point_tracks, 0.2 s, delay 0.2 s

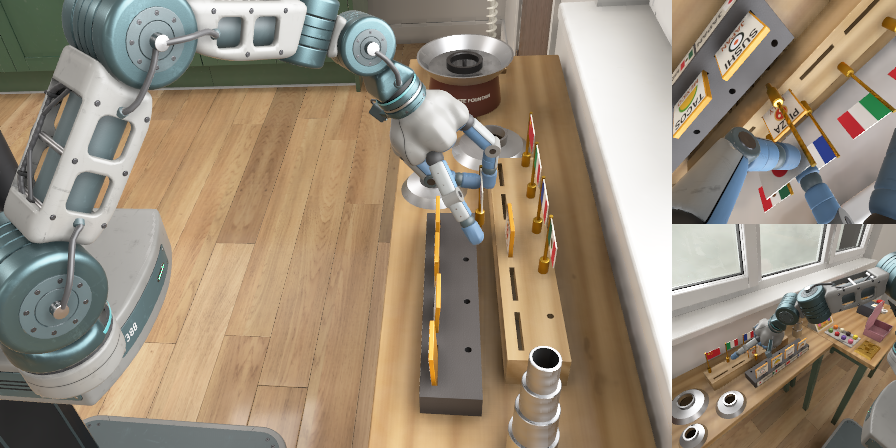R 189 -55 920, 62 62 49, 78 -38 -50, 0, tips 0 6 147, 124 0 137, 0 19 158, -100 0 154. Camera 729, -10 -76 -65
0: (423.7, 123.4, 0.861)
1: (464.8, 186.1, 0.925)
2: (477.5, 180.1, 0.915)
3: (0.000, 0.006, 0.147)
4: (0.124, 0.000, 0.137)
5: (0.000, 0.019, 0.158)
6: (-0.100, 0.000, 0.154)

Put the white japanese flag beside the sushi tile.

0: (408.8, 111.5, 0.902)
1: (449.2, 172.3, 0.966)
2: (461.4, 166.3, 0.956)
3: (0.000, 0.008, 0.146)
4: (0.126, 0.000, 0.135)
5: (0.000, 0.012, 0.154)
